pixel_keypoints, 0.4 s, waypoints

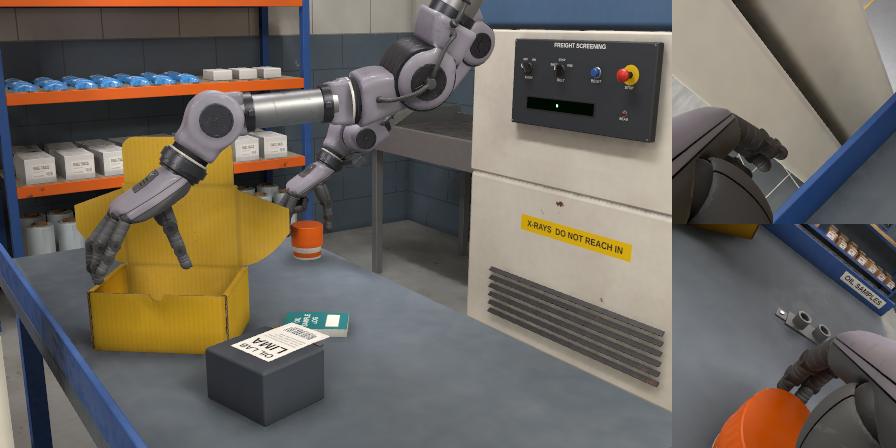R -63 7 1692, 1 97 26, -92 11 -37, 80, tips 15 -1 124, 25 94 125, 5 94 125, -11 40 66, -27 37 59. L -263 56 1068, 1 97 26, 94 -10 33, 96, tips 15 12 123, 26 -105 124, 5 -106 125, -16 -106 122, -40 -102 103. Base. Camera 505, -1 -97 -26

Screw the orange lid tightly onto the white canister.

R469422500483495515457512484t500499500i500499500m500501500r500500500l500500500 L300432500 B500500500
